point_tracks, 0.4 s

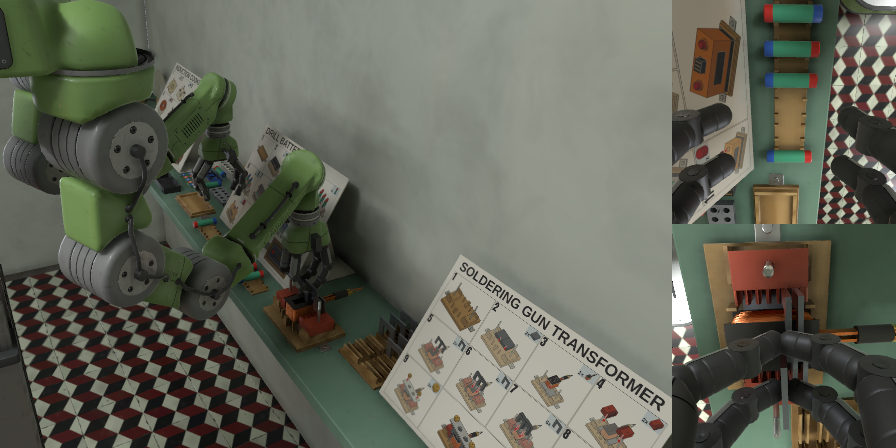R -61 123 1224, 0 88 48, 85 -25 46, 0, tips 18 -7 143, 18 4 143, -18 7 146, -18 -7 146. L -294 -85 1480, -6 88 47, -86 20 -48, 66, tips 18 41 146, 18 -41 146, -18 -41 146, -18 41 147. Base. Camera 787, 6 -88 -47
0: (304.5, 231.8, 1.166)
1: (301.9, 283.0, 1.219)
2: (310.3, 280.1, 1.228)
3: (0.018, -0.007, 0.143)
4: (0.018, 0.004, 0.143)
5: (-0.018, 0.007, 0.146)
6: (-0.018, -0.007, 0.146)
10: (217.5, 144.9, 1.423)
11: (202.9, 192.5, 1.459)
12: (235.1, 186.7, 1.500)
13: (0.018, 0.041, 0.146)
14: (0.018, -0.041, 0.146)
15: (-0.018, -0.041, 0.146)
16: (-0.018, 0.041, 0.147)
base: (0.000, 0.000, 0.000)

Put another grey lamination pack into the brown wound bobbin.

0: (306.2, 235.8, 1.172)
1: (301.8, 287.0, 1.223)
2: (310.1, 284.4, 1.233)
3: (0.018, 0.003, 0.137)
4: (0.018, -0.010, 0.135)
5: (-0.018, -0.015, 0.133)
6: (-0.018, 0.016, 0.133)
10: (217.6, 145.0, 1.424)
11: (202.9, 192.5, 1.460)
12: (235.3, 186.7, 1.501)
